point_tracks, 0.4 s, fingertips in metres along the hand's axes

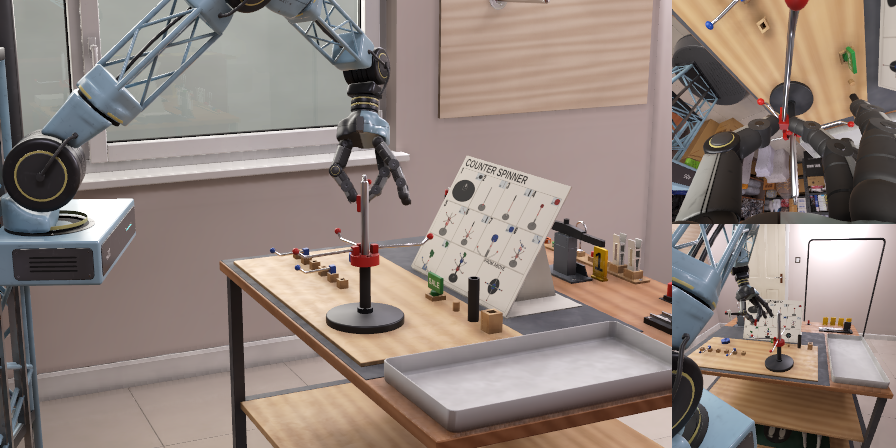R 52 -66 2223, -5 99 -15, 99 3 -16, 8, tips 0 -17 175, 30 95 176, 0 14 178, -30 95 176. Base. Camera 702, -1 -97 -24
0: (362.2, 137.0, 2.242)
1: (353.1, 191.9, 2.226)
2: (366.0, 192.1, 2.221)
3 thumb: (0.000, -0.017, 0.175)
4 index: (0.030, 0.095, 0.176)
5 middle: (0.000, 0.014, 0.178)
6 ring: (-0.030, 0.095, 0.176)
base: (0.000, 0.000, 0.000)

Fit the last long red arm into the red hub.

0: (396.4, 143.0, 2.155)
1: (376.9, 198.1, 2.159)
2: (383.7, 199.6, 2.144)
3 thumb: (0.000, 0.000, 0.167)
5 middle: (0.000, -0.014, 0.164)
6 ring: (-0.030, 0.096, 0.176)
